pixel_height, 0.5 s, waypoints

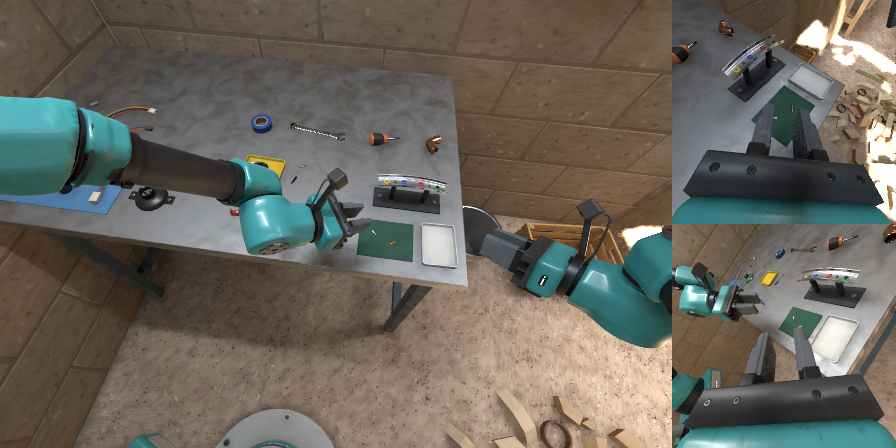R 271 457 226, -69 33 65, 72 42 55, 26. L 46 511 308, 82 45 37, 38 5 -92, 26. Camera 641, 0 87 50, 100 0 0

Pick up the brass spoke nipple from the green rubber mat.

R478238163539473517500 L392233053487491516500
